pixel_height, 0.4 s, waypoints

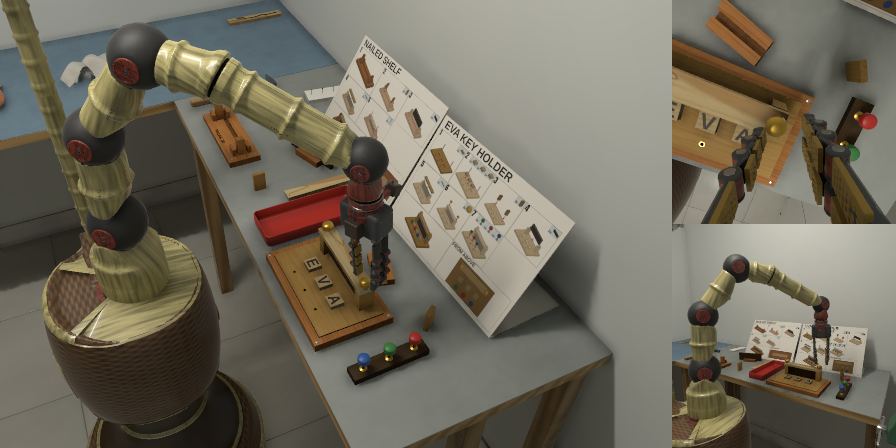R 62 934 875, 5 100 -1, 76 -4 -64, 39. Base. Camera 1073, 0 68 74, 100 0 0

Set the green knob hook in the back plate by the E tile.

R374281143489419491504 B500500500
